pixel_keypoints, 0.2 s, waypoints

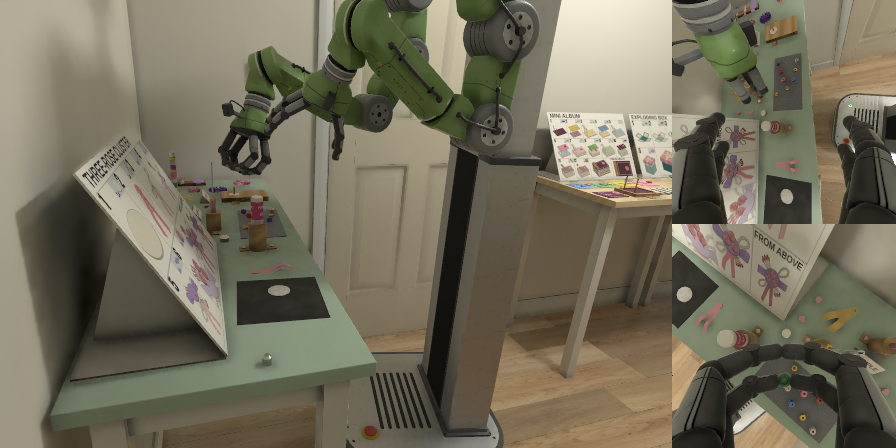R -223 -116 977, -26 97 0, -83 -22 51, 0, tips 18 -8 131, 18 5 130, -18 13 130, -18 -13 130. L -66 -179 880, -44 61 65, 90 28 34, 126, tips 18 74 147, 18 -74 147, -18 -74 147, -18 74 147. Base. Camera 378, 4 -94 -33

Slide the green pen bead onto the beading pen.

R395320498381394504376392508t500502499i500497498m500497499r500503499 L492298500 B500500500
